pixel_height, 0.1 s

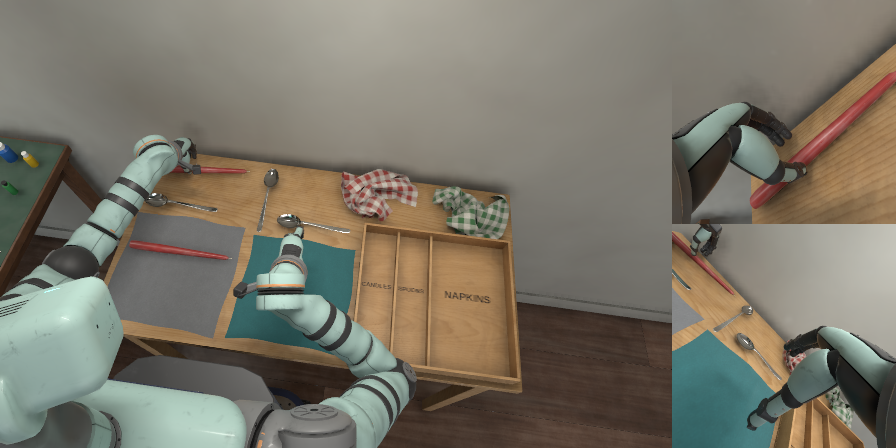R -61 822 354, 2 98 17, 13 -18 98, 81, tips 13 -10 103, 18 89 104, 3 90 105. L -352 948 677, 0 100 5, -1 5 -100, 34, tips 13 -16 104, 18 -62 105, 3 -62 105. Base. Camera 985, 3 88 47, 100 -3 0

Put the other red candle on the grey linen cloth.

R291257163500500500500t500500500 L190163034499500500501t500500500i500500500m500500500
